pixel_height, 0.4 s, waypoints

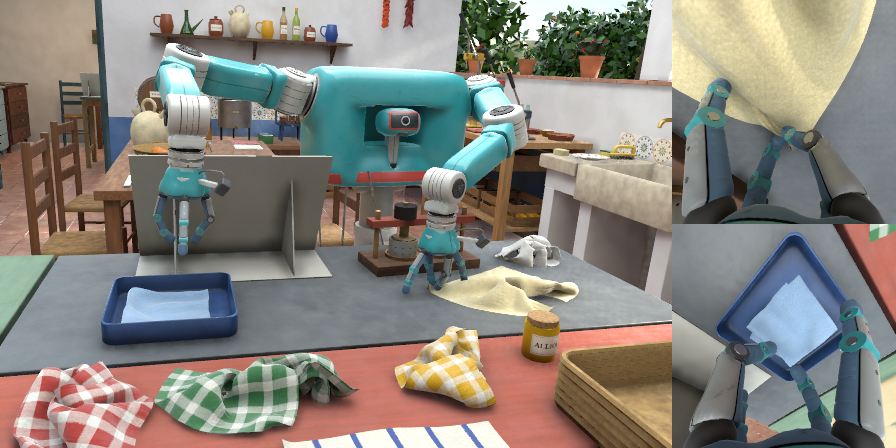R -259 302 981, -6 100 0, -97 -6 -25, 26, tips 0 -20 123, 78 0 121, 0 19 123, -75 0 122. L 232 436 1147, 1 100 0, 45 -1 -89, 0, tips 0 5 124, 75 0 122, 0 -7 126, -75 0 122. Base. Camera 452, 1 26 96, 100 -4 0

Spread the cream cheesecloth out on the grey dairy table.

R182235149500500500501t500500501i500500500m500500500r500500500 L435284014500500500520t500515499i519500489m500488496r486500492 B500500500
